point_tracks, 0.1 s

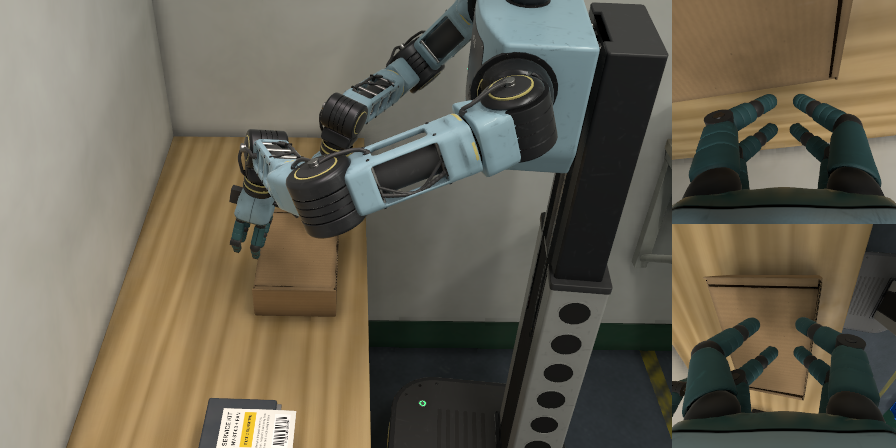R -29 -31 1517, -20 76 62, 98 17 11, 36, tips 19 -32 131, 19 20 131, -19 19 131, -19 -15 131. L -164 39 1432, -20 76 62, -18 59 -79, 16, tips 19 17 130, 19 -15 129, -19 -15 129, -19 15 129. Base. Camera 1045, 0 -78 -63
0: (332.4, 159.1, 1.443)
1: (306.6, 205.3, 1.514)
2: (334.0, 210.1, 1.520)
3: (0.019, -0.032, 0.131)
4: (0.019, 0.020, 0.131)
5: (-0.019, 0.019, 0.131)
6: (-0.019, -0.015, 0.131)
10: (257.1, 194.0, 1.358)
11: (245.7, 249.5, 1.418)
12: (250.8, 238.0, 1.446)
13: (0.019, 0.017, 0.130)
14: (0.019, -0.015, 0.129)
15: (-0.019, -0.015, 0.129)
16: (-0.019, 0.015, 0.129)
base: (0.000, 0.000, 0.000)

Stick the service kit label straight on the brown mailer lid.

0: (296.5, 142.3, 1.464)
1: (284.4, 191.3, 1.539)
2: (304.8, 192.6, 1.540)
3: (0.019, -0.021, 0.131)
4: (0.019, 0.015, 0.131)
5: (-0.019, 0.015, 0.131)
10: (281.2, 215.7, 1.305)
11: (253.2, 269.8, 1.357)
12: (264.8, 257.4, 1.394)
13: (0.019, 0.021, 0.131)
14: (0.019, -0.021, 0.131)
15: (-0.019, -0.021, 0.131)
16: (-0.019, 0.021, 0.131)
